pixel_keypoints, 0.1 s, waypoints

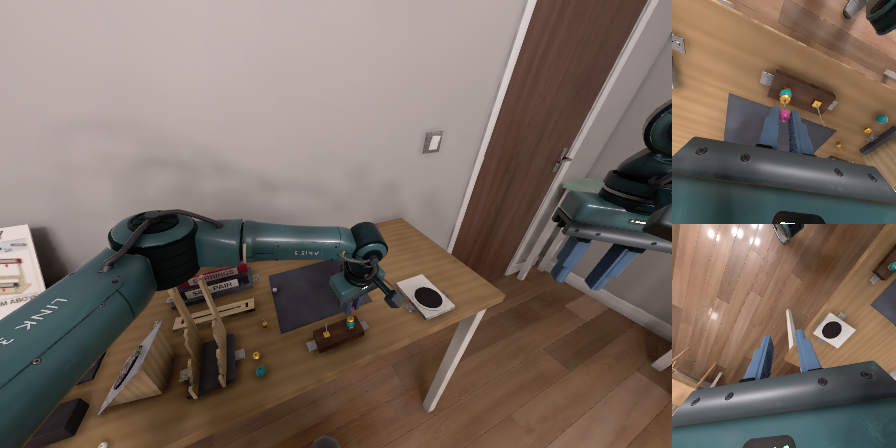R 360 77 333, 0 85 52, -92 -20 33, 31. L 35 194 530, -9 77 64, -85 27 -45, 15. Base. Camera 538, 0 -86 -52

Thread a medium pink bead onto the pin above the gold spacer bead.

R795468499763584497716569501 L522578508509628510519620504 B500500500
